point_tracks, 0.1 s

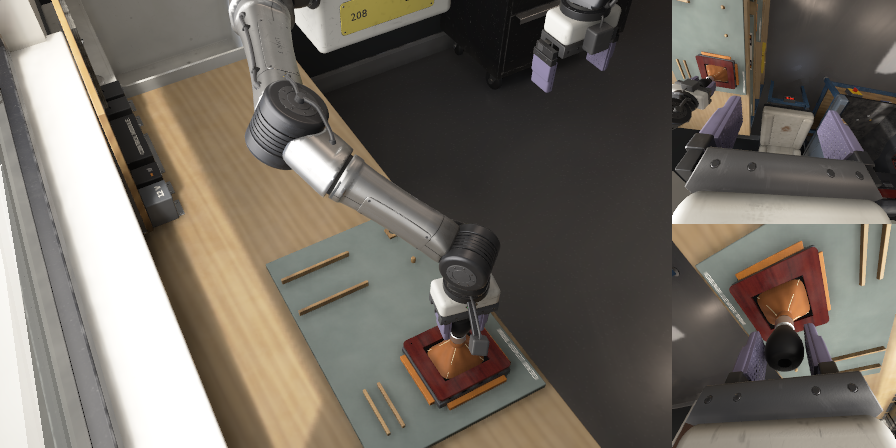R 203 160 1106, 6 65 76, -97 23 -12, 47. L 359 -238 1039, 7 65 75, 90 -37 24, 94. Camera 1096, -7 -65 -75
0: (465.7, 277.7, 1.015)
1: (478.8, 316.1, 1.110)
2: (440.0, 326.3, 1.102)
10: (586.3, -3.4, 0.948)
11: (599.3, 55.9, 1.053)
12: (538.9, 79.4, 1.025)

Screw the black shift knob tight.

0: (465.6, 277.5, 1.015)
1: (473.2, 309.3, 1.119)
2: (445.3, 333.4, 1.093)
10: (586.4, -3.6, 0.948)
11: (599.5, 55.7, 1.053)
12: (539.1, 79.2, 1.025)
